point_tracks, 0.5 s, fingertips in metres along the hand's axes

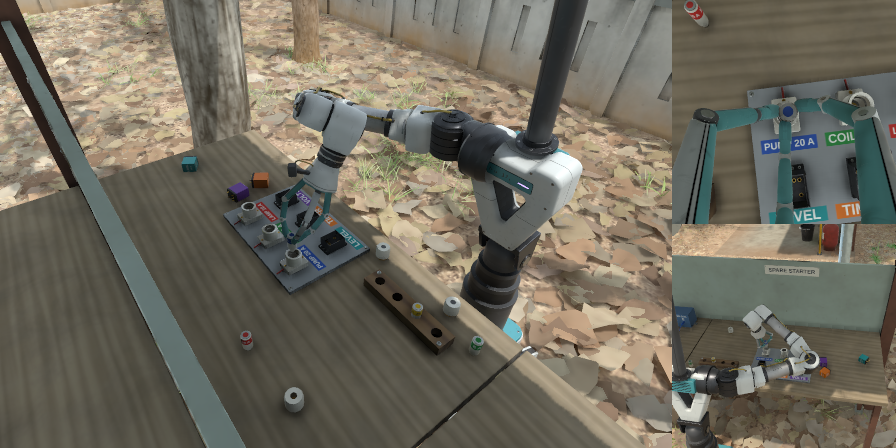R -97 33 983, -40 82 40, -4 -45 89, 16, tips 0 -11 198, 19 9 199, -9 7 197. Base. Camera 775, 1 -76 -65
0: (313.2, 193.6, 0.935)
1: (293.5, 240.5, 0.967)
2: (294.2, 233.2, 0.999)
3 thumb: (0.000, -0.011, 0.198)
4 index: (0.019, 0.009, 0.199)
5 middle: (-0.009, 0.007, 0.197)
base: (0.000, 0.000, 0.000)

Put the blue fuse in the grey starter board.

0: (313.0, 202.5, 0.952)
1: (294.8, 247.7, 0.989)
2: (295.3, 243.5, 1.008)
3 thumb: (0.002, 0.006, 0.191)
4 index: (-0.009, -0.008, 0.186)
5 middle: (0.004, -0.001, 0.191)
